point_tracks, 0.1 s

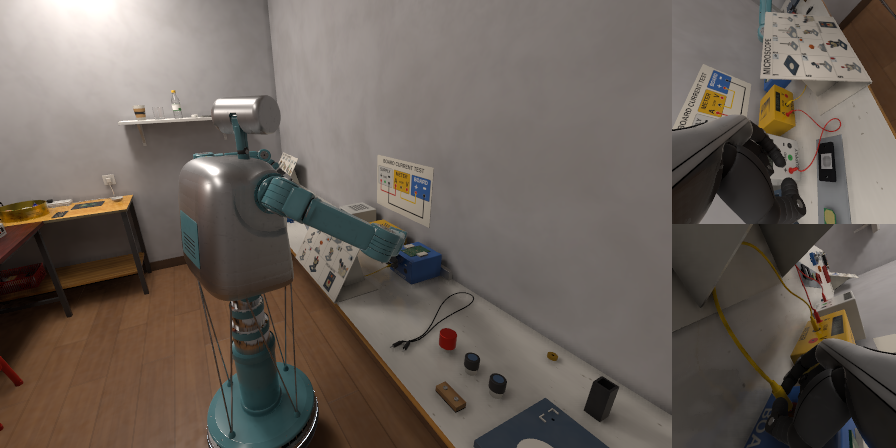R 237 178 1359, 38 79 48, -43 -31 85, 1, tips 18 35 106, 19 56 108, 7 45 63. L -242 -160 1678, 22 77 60, -83 -17 53, 9, tips 18 -30 106, 18 -64 108, 6 -44 74. Base. Camera 698, -4 -93 -36
0: (382.3, 243.7, 1.302)
1: (392.6, 266.3, 1.351)
2: (389.8, 264.3, 1.368)
3: (0.018, 0.035, 0.106)
4: (0.019, 0.056, 0.108)
5: (0.007, 0.045, 0.063)
10: (281.0, 172.3, 1.606)
11: (286.4, 191.9, 1.686)
12: (290.5, 192.6, 1.670)
13: (0.018, -0.030, 0.106)
14: (0.018, -0.064, 0.108)
15: (0.006, -0.044, 0.074)
base: (0.000, 0.000, 0.000)

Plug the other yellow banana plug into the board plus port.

0: (384.4, 242.9, 1.303)
1: (394.7, 265.4, 1.352)
2: (392.0, 263.4, 1.369)
3: (0.019, 0.052, 0.096)
4: (0.022, 0.039, 0.096)
5: (0.007, 0.044, 0.063)
10: (281.1, 172.3, 1.607)
11: (286.5, 191.9, 1.686)
12: (290.6, 192.6, 1.671)
14: (0.018, -0.063, 0.108)
15: (0.007, -0.044, 0.074)
